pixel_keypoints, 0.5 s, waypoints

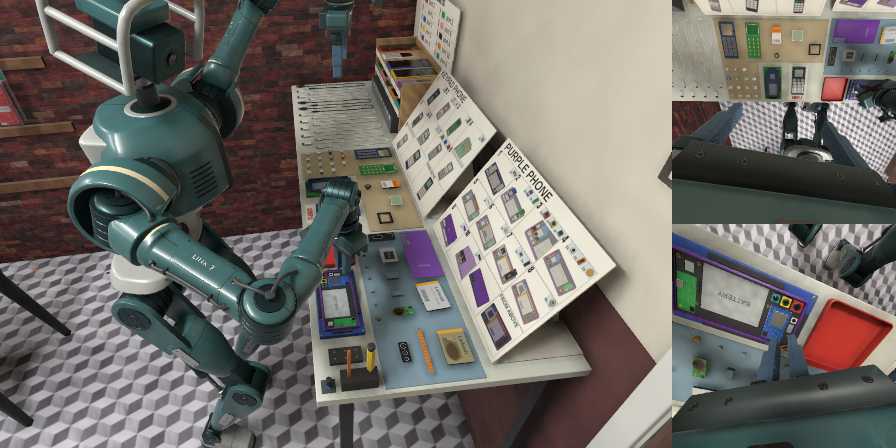R 17 98 1009, 2 75 66, -65 -49 58, 12. L 10 -385 1025, 2 76 65, -11 65 -75, 110. Base. Camera 776, -2 -76 -65

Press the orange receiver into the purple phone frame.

R500510504506565513495566494 L503176500500274500506244500 B499500500
